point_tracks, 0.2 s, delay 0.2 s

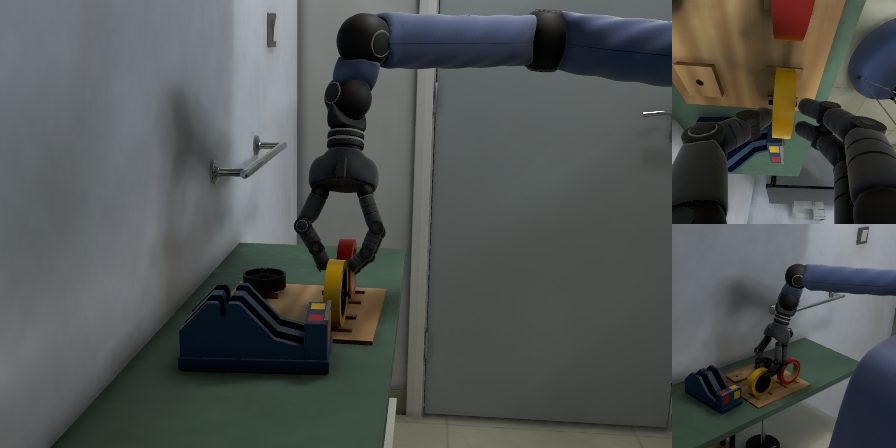R 5 55 1330, -6 99 -16, 99 4 -12, 28, tips 0 -25 176, 15 26 177, -15 25 178. Base. Camera 1236, 1 -98 -22
0: (342.2, 183.4, 1.349)
1: (322.8, 257.2, 1.333)
2: (353.3, 258.5, 1.327)
3: (0.000, -0.025, 0.176)
4: (0.015, 0.026, 0.177)
5: (-0.015, 0.025, 0.178)
base: (0.000, 0.000, 0.000)

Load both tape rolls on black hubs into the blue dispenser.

0: (342.8, 186.2, 1.348)
1: (330.1, 260.4, 1.331)
2: (346.7, 261.2, 1.328)
3: (0.000, -0.013, 0.173)
4: (0.015, 0.017, 0.176)
5: (-0.015, 0.015, 0.176)
